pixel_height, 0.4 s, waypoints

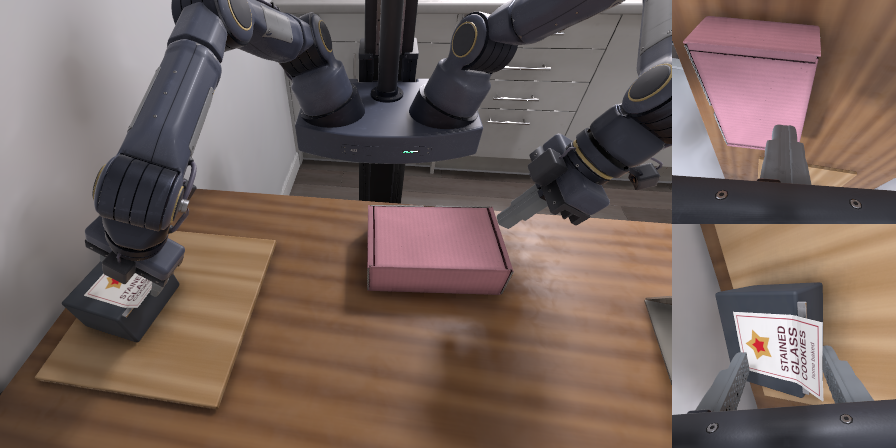R -328 446 328, -48 87 15, 82 50 -26, 65. L 238 400 382, -49 87 10, -10 6 -99, 0. Base. Camera 563, -3 72 69, 100 4 0

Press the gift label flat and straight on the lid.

R135275120500500501455 L507217163 B500500500
